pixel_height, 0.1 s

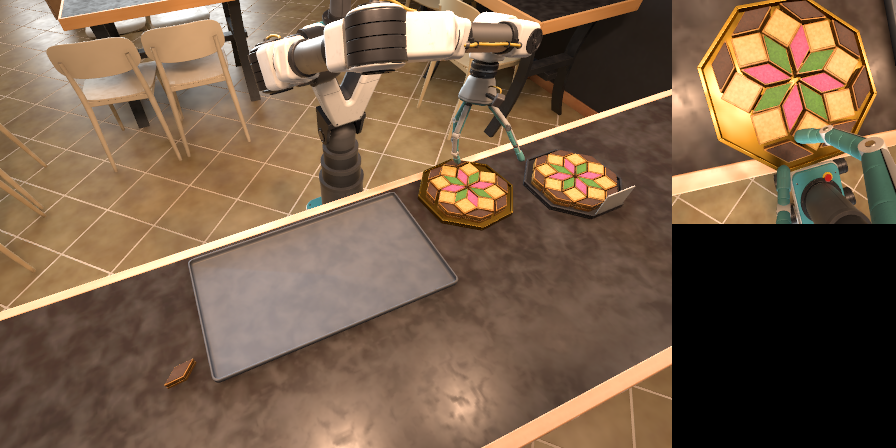R 303 671 777, -8 96 -28, -96 0 27, 113, tips 0 -138 177, 17 10 199, -27 15 200. Base. Camera 721, -3 77 64, 100 4 0

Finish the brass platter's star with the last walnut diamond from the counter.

R455156071502497499499t500501500i500500500m500500500 B500500500
